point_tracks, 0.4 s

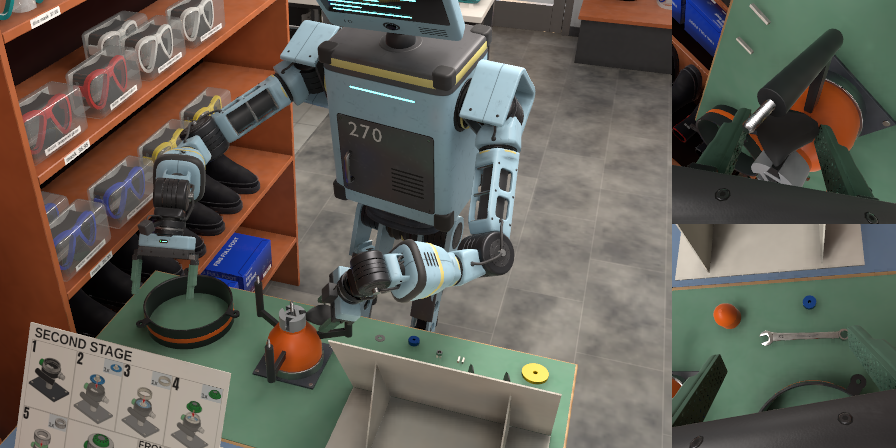R -370 144 1705, -9 100 -4, -99 -8 14, 110. L -25 196 1745, -45 48 76, 4 86 -52, 59. Base. Camera 1259, -1 -83 -56
0: (167.0, 234.3, 1.710)
1: (191.1, 293.1, 1.696)
2: (132.8, 287.6, 1.714)
10: (348.8, 289.8, 1.655)
11: (324.0, 329.2, 1.725)
12: (322.8, 296.3, 1.765)
base: (0.000, 0.000, 0.000)

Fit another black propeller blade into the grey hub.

0: (167.1, 234.3, 1.710)
1: (191.1, 293.1, 1.696)
2: (132.9, 287.5, 1.714)
10: (349.5, 288.4, 1.650)
11: (324.7, 329.1, 1.719)
12: (323.4, 294.0, 1.763)
